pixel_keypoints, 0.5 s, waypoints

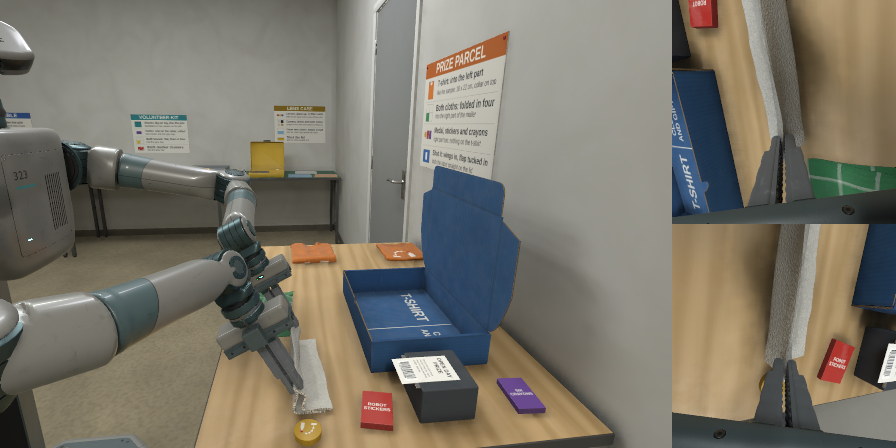R -79 302 700, 45 85 29, 88 -47 0, 5. L -109 245 915, 45 84 29, -88 47 0, 5. Base. Camera 1302, 1 -97 -26

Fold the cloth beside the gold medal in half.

R398694504434761504442753503 L410611502437666503443660502 B500500500
